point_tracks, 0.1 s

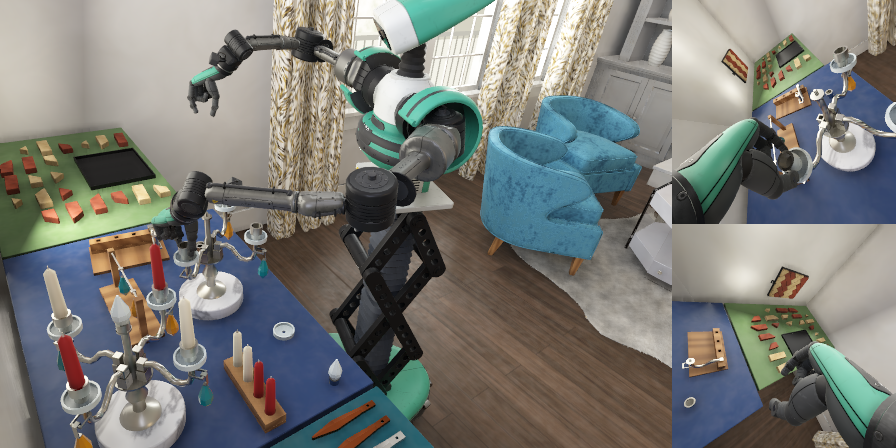R -388 -334 1379, -10 87 48, -95 -22 20, 24, tips 15 20 124, 15 74 125, 6 44 74, -10 41 66, -22 40 59. L -342 52 1054, -8 83 55, 70 44 -56, 18, tips 17 -24 124, 16 -69 125, 7 -45 62, -10 -42 56, -22 -42 51. Base. Camera 891, 9 -85 -52
0: (201.6, 67.4, 1.321)
1: (209.8, 110.7, 1.374)
2: (196.4, 108.2, 1.383)
3: (0.015, 0.020, 0.124)
4: (0.015, 0.074, 0.125)
5: (0.006, 0.044, 0.074)
6: (-0.010, 0.041, 0.066)
7: (-0.022, 0.040, 0.059)
10: (177.2, 200.3, 0.988)
11: (187.6, 249.9, 1.044)
12: (178.7, 242.0, 1.065)
13: (0.017, -0.024, 0.124)
14: (0.016, -0.069, 0.125)
15: (0.007, -0.045, 0.062)
16: (-0.010, -0.042, 0.056)
17: (-0.022, -0.042, 0.051)
base: (0.000, 0.000, 0.000)

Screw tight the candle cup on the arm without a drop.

0: (201.7, 67.4, 1.322)
1: (209.8, 110.7, 1.375)
2: (196.5, 108.1, 1.384)
5: (0.006, 0.044, 0.073)
7: (-0.021, 0.040, 0.059)
10: (177.7, 199.9, 0.988)
11: (190.6, 247.8, 1.050)
12: (176.1, 242.8, 1.060)
13: (0.016, -0.023, 0.124)
15: (0.007, -0.044, 0.067)
16: (-0.010, -0.040, 0.059)
17: (-0.022, -0.041, 0.053)
